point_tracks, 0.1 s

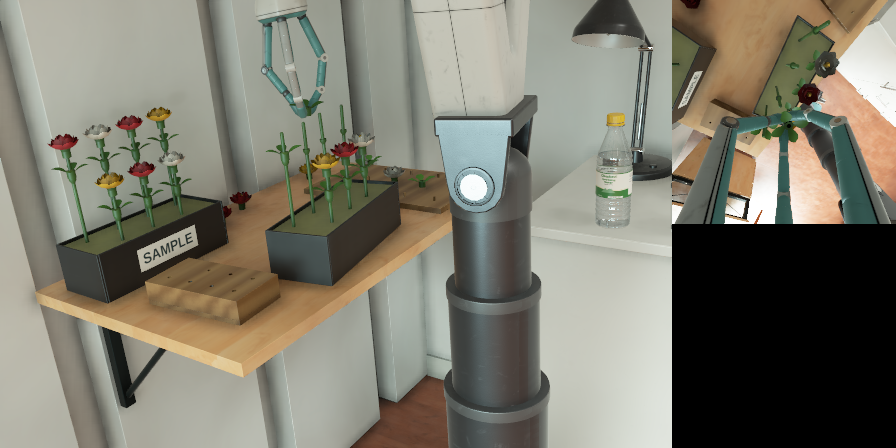R -54 -186 1187, 20 94 28, 84 -2 -54, 8, tips 0 -4 199, 10 5 199, -14 8 199. Base. Camera 498, -10 -93 -35
0: (285.7, 33.4, 1.153)
1: (294.9, 109.1, 1.194)
2: (309.1, 107.3, 1.179)
3: (0.000, -0.004, 0.199)
4: (0.010, 0.005, 0.199)
5: (-0.014, 0.008, 0.199)
base: (0.000, 0.000, 0.000)

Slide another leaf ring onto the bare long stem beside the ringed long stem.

0: (284.1, 34.5, 1.157)
1: (296.3, 109.6, 1.196)
2: (306.2, 108.1, 1.185)
3: (0.000, -0.003, 0.198)
4: (0.005, 0.003, 0.198)
5: (-0.011, 0.006, 0.198)
